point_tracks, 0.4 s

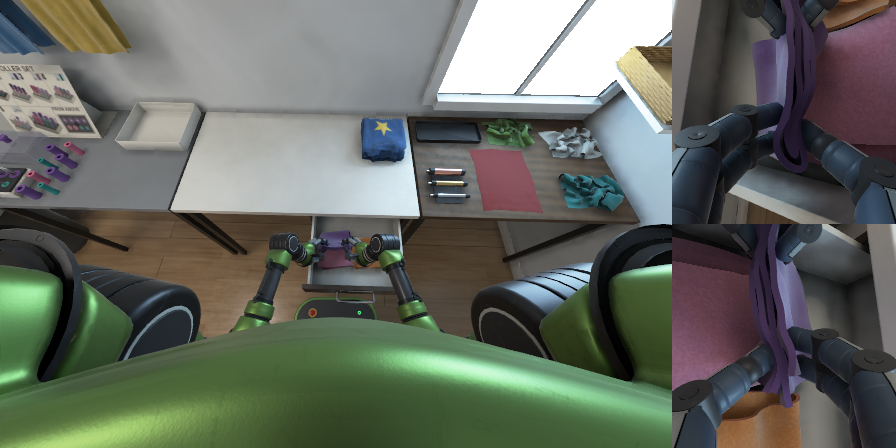R 42 91 932, -53 -20 83, 0 -97 -23, 5, tips 0 -12 146, 12 9 146, -12 11 147. L -51 92 933, 53 -19 83, -1 97 23, 5, tips 0 15 146, 12 -8 147, -12 -8 147. Base. Head 0 66. Camera 1640, 0 -41 -91
0: (363.3, 254.0, 0.833)
1: (345.0, 247.8, 0.935)
2: (345.1, 242.1, 0.929)
3: (0.000, -0.012, 0.146)
4: (0.012, 0.009, 0.146)
5: (-0.012, 0.011, 0.147)
10: (304.3, 253.9, 0.833)
11: (322.9, 248.1, 0.935)
12: (322.8, 242.3, 0.930)
13: (0.000, 0.015, 0.146)
14: (0.012, -0.008, 0.147)
15: (-0.012, -0.008, 0.147)
base: (0.000, 0.000, 0.000)
head: (-0.001, 1.149)

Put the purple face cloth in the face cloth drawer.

0: (363.0, 258.8, 0.840)
1: (345.0, 253.0, 0.942)
2: (345.0, 248.4, 0.939)
3: (0.000, 0.016, 0.130)
4: (0.012, -0.012, 0.137)
5: (-0.012, -0.010, 0.137)
10: (304.6, 258.7, 0.841)
11: (323.0, 253.1, 0.943)
12: (323.0, 248.5, 0.940)
13: (0.000, -0.013, 0.131)
14: (0.012, 0.014, 0.136)
15: (-0.012, 0.015, 0.136)
